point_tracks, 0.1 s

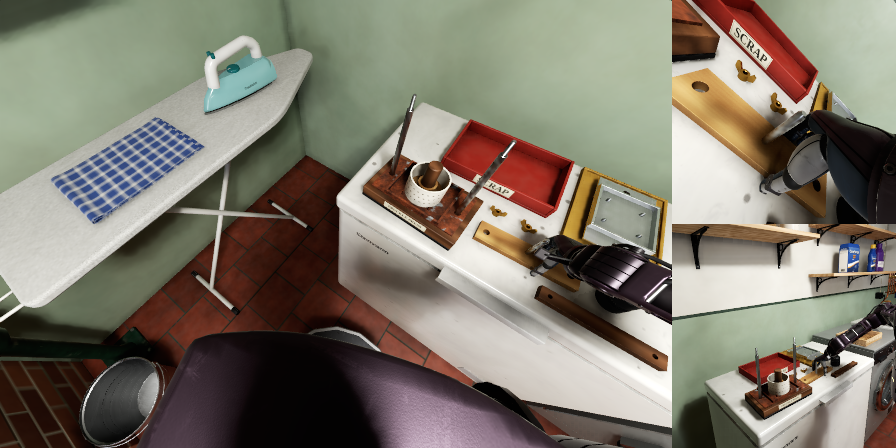R 468 83 572, 0 49 87, 57 -72 40, 63, tips 13 5 106, 17 78 106, 3 83 106, -11 84 102, -23 81 90. Base. Head 15 60. Camera 553, 0 -49 -87
0: (583.6, 235.9, 0.468)
1: (533.9, 273.7, 0.556)
2: (542.5, 245.6, 0.589)
3: (0.013, 0.005, 0.106)
4: (0.017, 0.078, 0.106)
5: (0.003, 0.083, 0.106)
6: (-0.011, 0.084, 0.102)
7: (-0.023, 0.081, 0.090)
base: (0.000, 0.000, 0.000)
head: (0.269, 1.056)

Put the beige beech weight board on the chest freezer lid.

0: (583.7, 235.8, 0.468)
1: (533.3, 276.1, 0.553)
2: (543.2, 243.3, 0.592)
3: (0.013, -0.006, 0.104)
4: (0.018, 0.083, 0.106)
5: (0.003, 0.082, 0.106)
7: (-0.023, 0.083, 0.088)
